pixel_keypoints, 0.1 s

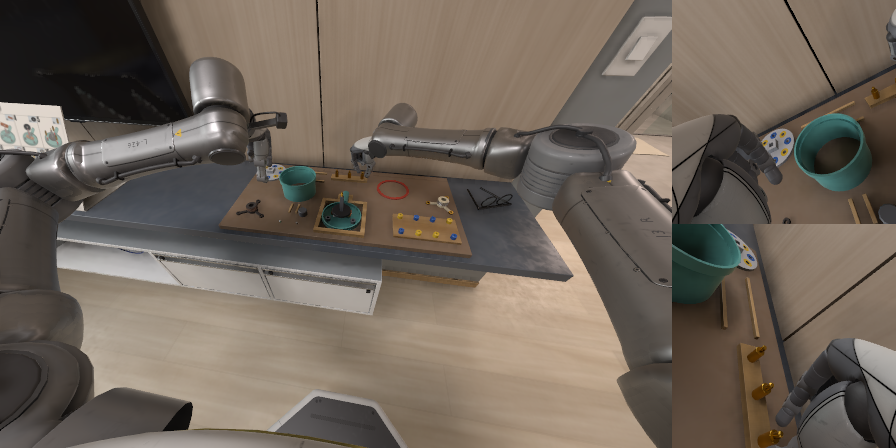R 92 -181 777, 10 59 80, -69 -54 48, 10, tips 15 32 134, 17 69 135, 6 47 80, -11 44 71. L -172 -132 566, 0 70 71, 10 71 -70, 36, tips 13 -14 126, 16 -87 128, 7 -47 80, -11 -43 71. Base. Head 9 45. Camera 481, 0 -70 -71

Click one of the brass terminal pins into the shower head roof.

R525379509t499500500i500501500m500500500r500500500 L419348500430431495433411504t500500500i500500500m500500500r500500500 B500500500
